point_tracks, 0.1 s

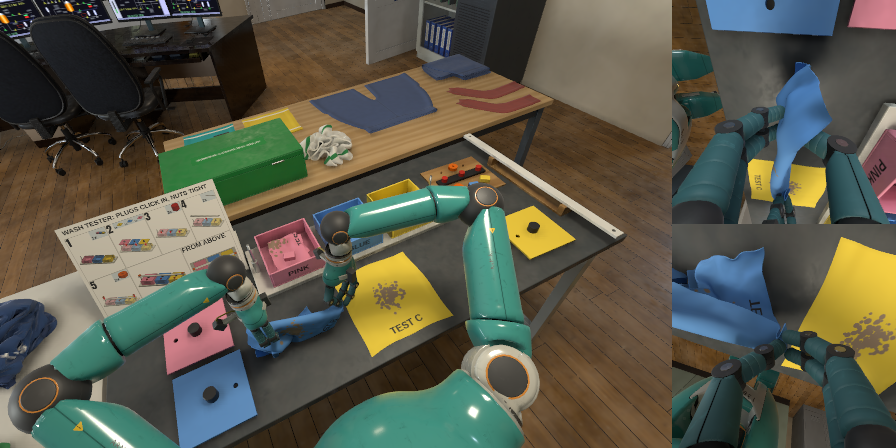R 11 192 854, 4 79 62, 68 -47 56, 0, tips 0 -7 144, 12 6 145, -12 7 146. L -158 261 805, 22 71 67, -41 -56 72, 0, tips 0 7 144, 12 -6 146, -12 -5 146. Base. Camera 850, -9 -70 -71
0: (338.0, 265.7, 0.780)
1: (336.8, 302.0, 0.848)
2: (342.2, 297.2, 0.859)
3: (0.000, -0.007, 0.144)
4: (0.012, 0.006, 0.145)
5: (-0.012, 0.007, 0.146)
10: (248.8, 305.6, 0.725)
11: (267.2, 330.0, 0.812)
12: (269.5, 336.7, 0.798)
13: (0.000, 0.007, 0.144)
14: (0.012, -0.006, 0.146)
15: (-0.012, -0.005, 0.146)
base: (0.000, 0.000, 0.000)

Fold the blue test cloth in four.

0: (341.5, 275.1, 0.782)
1: (341.0, 311.4, 0.848)
2: (346.3, 306.5, 0.859)
3: (0.000, 0.000, 0.141)
4: (0.012, 0.002, 0.143)
5: (-0.012, 0.001, 0.143)
10: (253.7, 314.9, 0.728)
11: (271.5, 339.6, 0.813)
12: (273.7, 346.3, 0.798)
13: (0.000, 0.001, 0.141)
14: (0.012, 0.000, 0.143)
15: (-0.012, 0.000, 0.143)
